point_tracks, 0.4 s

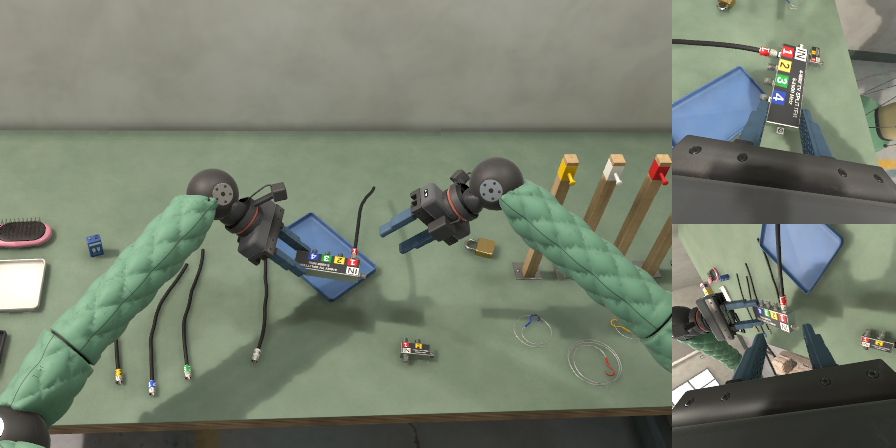R 106 25 1450, -76 44 48, 65 53 55, 47. L -65 64 1486, 70 55 46, -13 73 -67, 39. Camera 2099, 7 -67 -74
0: (451.1, 206.9, 1.393)
1: (383.3, 227.2, 1.432)
2: (406.4, 246.9, 1.468)
10: (250.3, 222.0, 1.431)
11: (296.7, 271.0, 1.466)
12: (302.1, 246.1, 1.506)

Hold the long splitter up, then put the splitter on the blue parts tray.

0: (459.1, 193.5, 1.370)
1: (393.3, 219.7, 1.418)
2: (421.2, 238.3, 1.452)
10: (258.9, 182.7, 1.531)
11: (297.5, 232.0, 1.561)
12: (302.6, 225.1, 1.573)
